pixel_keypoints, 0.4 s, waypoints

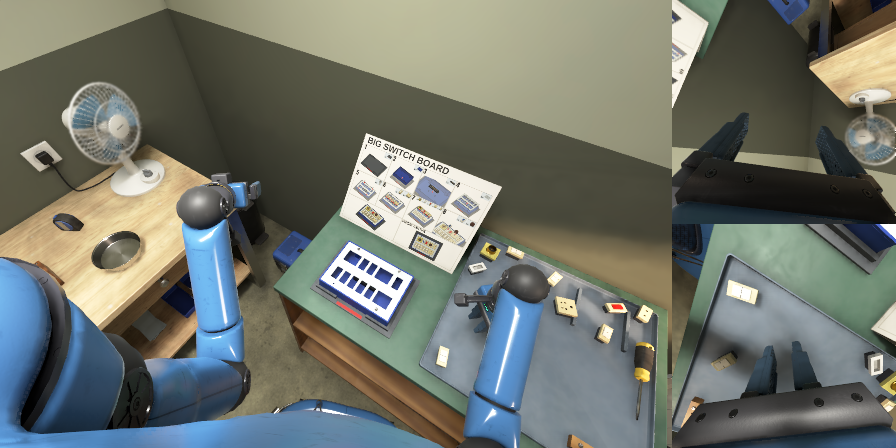R 355 244 750, -1 59 81, -12 -80 58, 24. L -243 -84 729, -7 -26 96, -100 7 -5, 94. Base. Camera 854, 0 -60 -80

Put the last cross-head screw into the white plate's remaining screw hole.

R734699395702733407700702410 L385459500
